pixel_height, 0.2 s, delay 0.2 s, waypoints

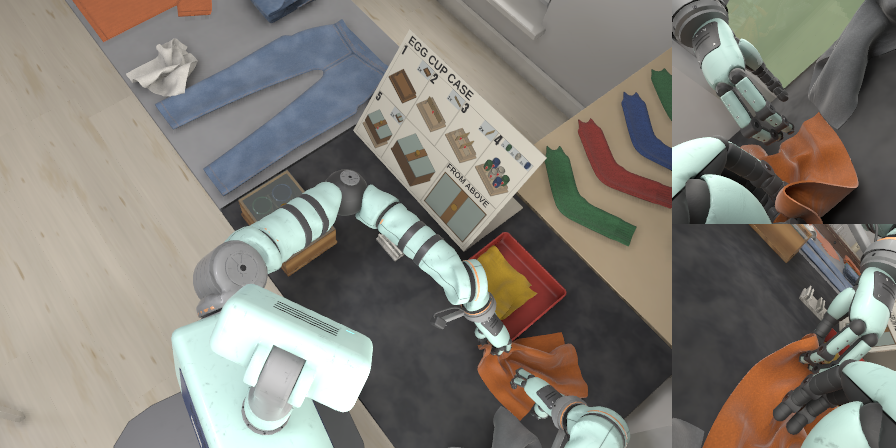R 368 1167 180, -1 100 3, -46 -4 89, 47, tips 12 10 104, 18 69 105, 3 69 105. L 304 1166 286, 3 100 -2, -78 3 62, 1, tips 13 -36 102, 18 -49 104, 3 -51 104. Base. Camera 1228, 0 90 43, 100 0 0

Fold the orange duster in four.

R516397037500502500499t500500500i500500500m500500500 L486343062500501500499t502490496i500508497m500503499 B500501500
